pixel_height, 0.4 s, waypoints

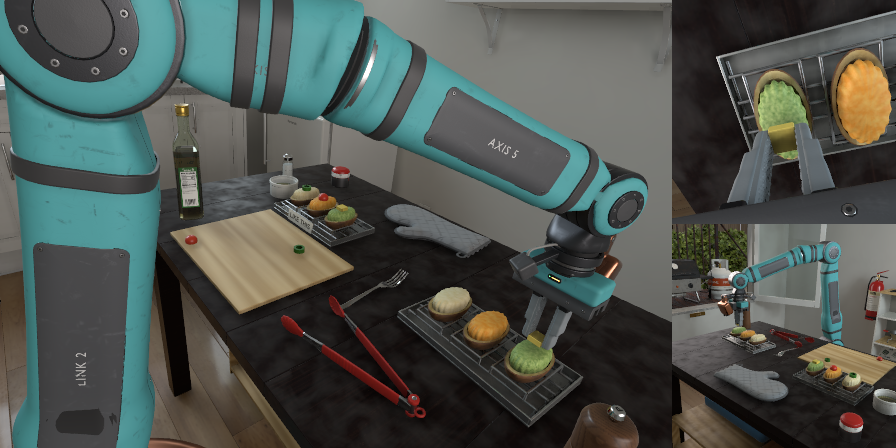R 337 381 458, 0 100 0, -57 0 82, 21. Camera 474, 3 44 90, 100 -8 0

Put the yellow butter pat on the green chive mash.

R536341077500500500498
